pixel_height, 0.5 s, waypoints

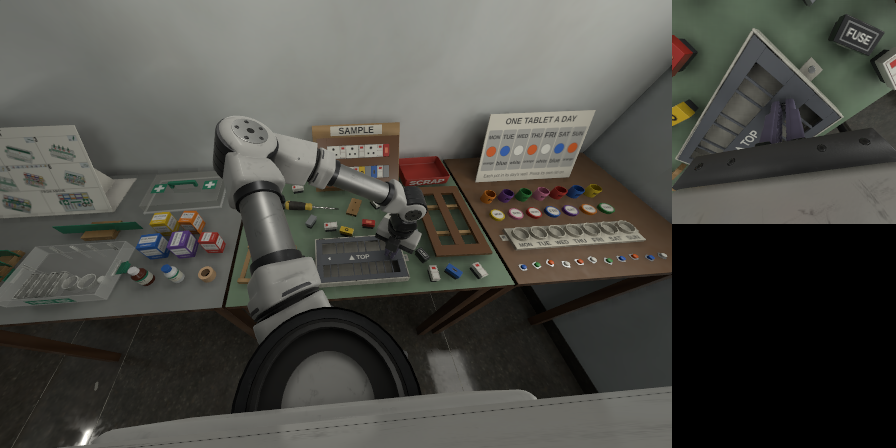R 169 608 352, -1 100 0, 86 1 -51, 7. Base. Head -4 53. Camera 649, 0 79 61, 100 0 0

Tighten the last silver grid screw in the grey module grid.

R390252041499628499493 B500500500 E499500
